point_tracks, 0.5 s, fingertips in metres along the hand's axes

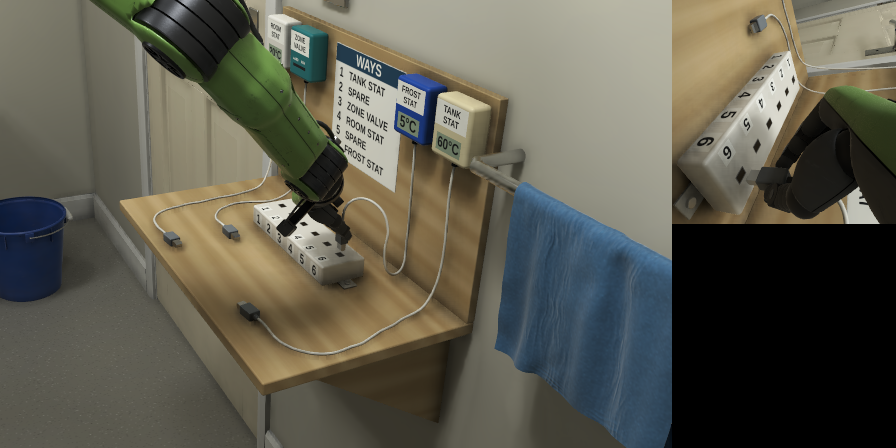R 5 7 1240, 51 56 65, -54 -39 75, 6, tips 16 31 124, 16 60 125, 6 44 66, -10 42 58. Camera 621, 6 -90 -43
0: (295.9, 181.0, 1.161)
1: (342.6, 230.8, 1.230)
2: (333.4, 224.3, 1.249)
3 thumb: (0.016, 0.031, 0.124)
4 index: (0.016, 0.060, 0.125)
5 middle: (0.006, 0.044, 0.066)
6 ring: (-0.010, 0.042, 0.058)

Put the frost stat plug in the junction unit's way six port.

0: (293.9, 184.6, 1.164)
1: (340.2, 234.1, 1.233)
2: (333.4, 228.9, 1.249)
3 thumb: (0.016, 0.037, 0.123)
4 index: (0.017, 0.055, 0.124)
